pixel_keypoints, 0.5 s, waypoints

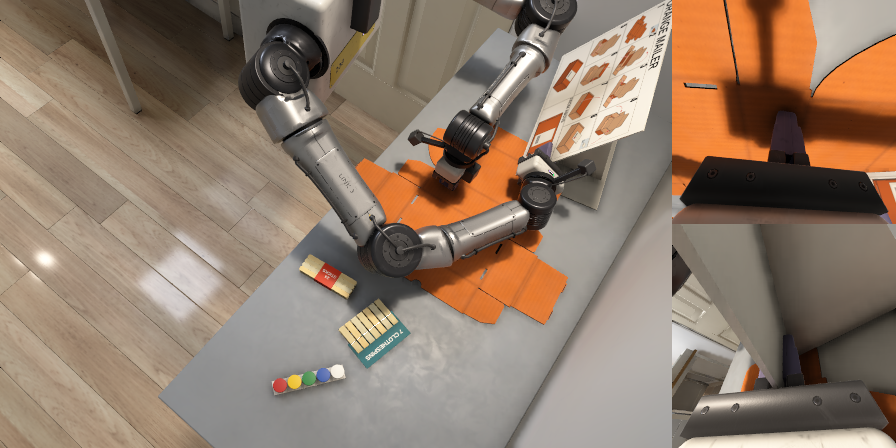R 465 -160 1214, 36 -72 59, 74 61 29, 4. L 252 -95 1220, -3 46 89, 64 -67 37, 0. Base. Camera 1893, 6 -47 -88

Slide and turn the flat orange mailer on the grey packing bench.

R702436506710381508714388506 L617394516607435515600445513
